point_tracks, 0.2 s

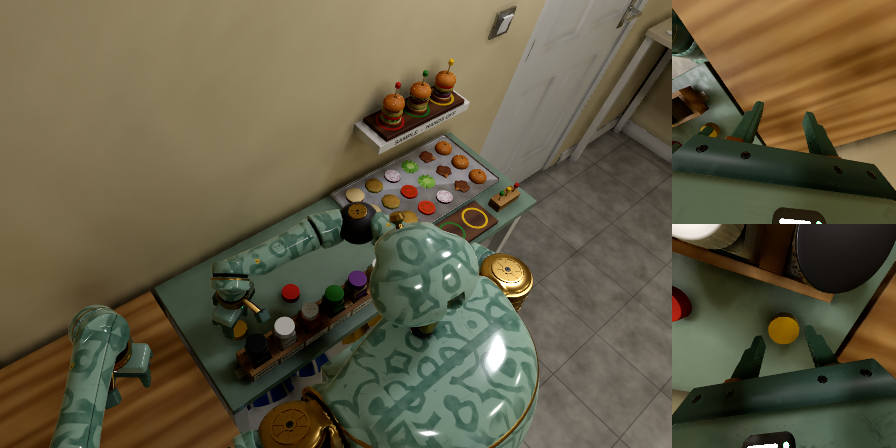R -236 235 1192, -10 62 78, -37 71 -60, 56. L -402 304 978, -9 62 78, -100 -3 -9, 56. Base. Camera 1144, 9 -62 -78
0: (232.2, 296.6, 1.098)
1: (243.1, 309.0, 1.215)
2: (227.4, 335.4, 1.169)
10: (112.3, 353.8, 0.884)
11: (108.0, 379.3, 0.974)
12: (148.2, 379.5, 0.981)
base: (0.000, 0.000, 0.000)

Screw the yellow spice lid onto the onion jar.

0: (232.9, 298.0, 1.104)
1: (243.6, 310.2, 1.220)
2: (228.0, 336.5, 1.175)
10: (112.4, 353.8, 0.884)
11: (108.0, 379.3, 0.974)
12: (148.2, 379.5, 0.981)
